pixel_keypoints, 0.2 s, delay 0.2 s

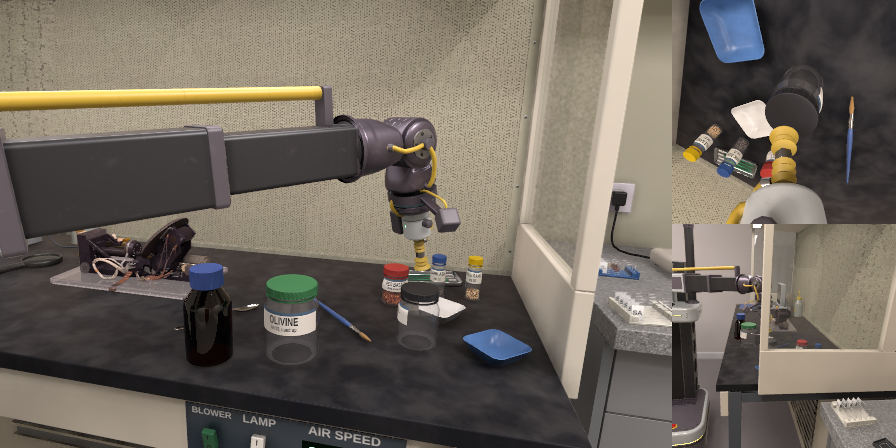R 131 65 671, 19 91 36, -83 34 -44, 40. Camera 337, 3 -97 -22

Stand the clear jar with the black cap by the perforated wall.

R578455511599557506570577504
